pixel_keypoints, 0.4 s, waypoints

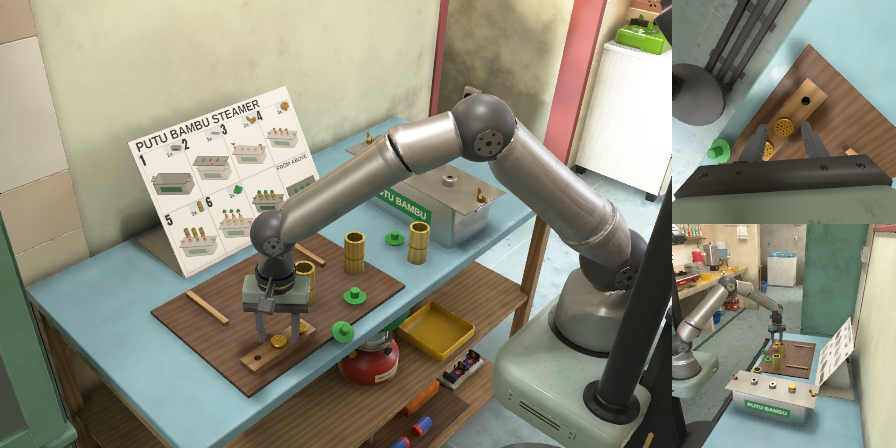R -103 199 1206, -2 82 57, -100 -2 0, 48. Camera 896, 2 -82 -57

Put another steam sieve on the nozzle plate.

R440594505
